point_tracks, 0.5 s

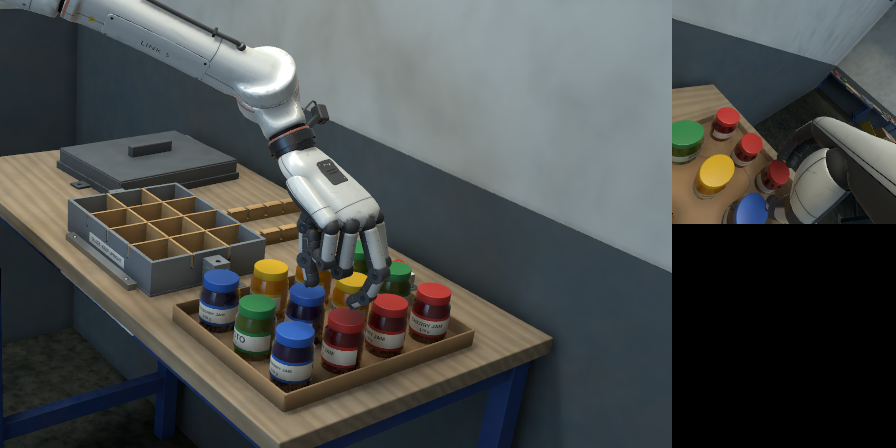R 0 84 1315, -10 93 36, 81 29 -51, 59, tips 21 26 176, 34 106 177, 9 106 178, -14 57 94, -30 55 85. Base. Camera 690, 12 -92 -38
0: (344.1, 202.6, 1.272)
1: (312.4, 274.0, 1.335)
2: (358.2, 292.2, 1.295)
3: (0.021, 0.026, 0.176)
4: (0.034, 0.106, 0.177)
5: (0.009, 0.106, 0.178)
6: (-0.014, 0.057, 0.094)
7: (-0.030, 0.055, 0.085)
base: (0.000, 0.000, 0.000)

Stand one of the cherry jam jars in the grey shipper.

0: (360.7, 211.5, 1.252)
1: (328.2, 283.9, 1.315)
2: (375.6, 302.1, 1.275)
